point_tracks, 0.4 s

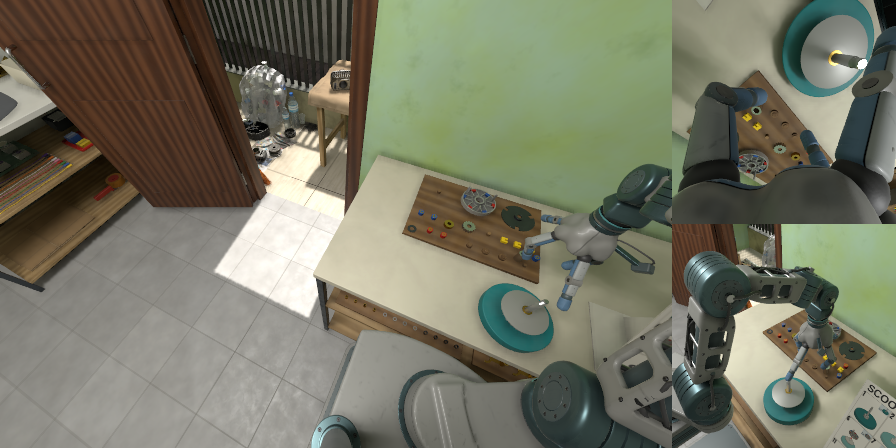R 535 90 645, -1 57 82, -96 -24 16, 72, tips 0 -43 158, 124 0 138, 0 49 158, -124 0 138. Base. Camera 1543, 0 -56 -83
0: (587.6, 233.5, 0.546)
1: (568.7, 263.9, 0.638)
2: (528.7, 254.2, 0.652)
3: (0.000, -0.043, 0.158)
4: (0.124, 0.000, 0.138)
5: (0.000, 0.049, 0.158)
6: (-0.124, 0.000, 0.138)
base: (0.000, 0.000, 0.000)

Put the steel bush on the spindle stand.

0: (563.6, 224.5, 0.634)
1: (544.4, 248.9, 0.732)
2: (521.2, 247.0, 0.736)
3: (0.000, -0.031, 0.158)
4: (0.123, 0.000, 0.139)
5: (0.000, 0.033, 0.157)
